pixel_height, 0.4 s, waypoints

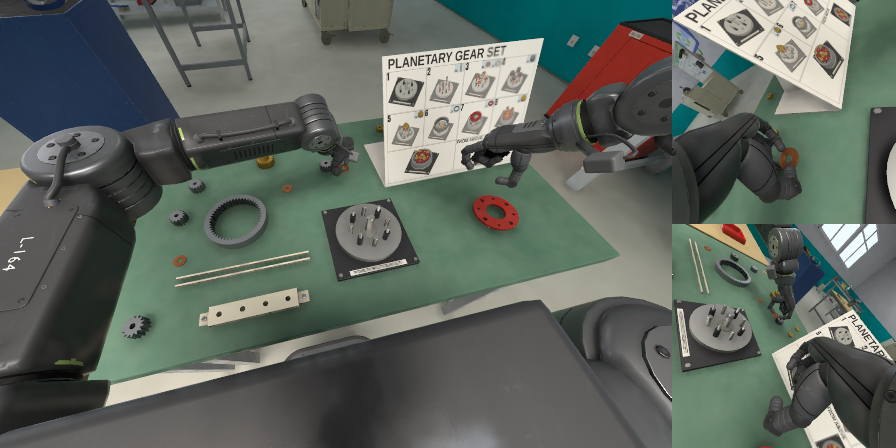R 268 298 297, 0 100 1, -74 0 67, 26, tips 14 13 90, 13 66 92, 5 37 62, -8 34 55, -18 33 49. L 16 403 431, 0 100 0, -46 0 -89, 12, tips 15 -21 91, 15 -55 92, 5 -38 53, -8 -35 47, -18 -35 43. Base. Head -13 57. Camera 478, 0 84 54, 100 0 0

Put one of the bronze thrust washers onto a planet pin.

R481175181500500500501t500500500i500500500m500500499r500500499l500500500 L358185103499500500488t500495498i501507497m500500500r499499499l500500500 B500500500 E501500
